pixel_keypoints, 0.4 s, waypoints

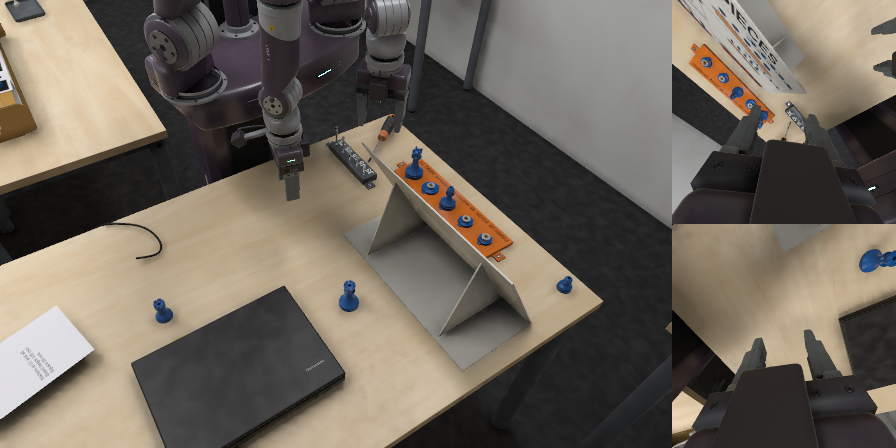R -100 -85 1091, -1 66 75, 30 72 -63, 56. L 90 -209 1044, 1 66 75, -95 -22 20, 64. Base. Camera 942, 0 -67 -75

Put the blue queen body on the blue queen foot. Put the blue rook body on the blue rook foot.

R411426471416471474422510471 L520303433496378438539389440 B500500500
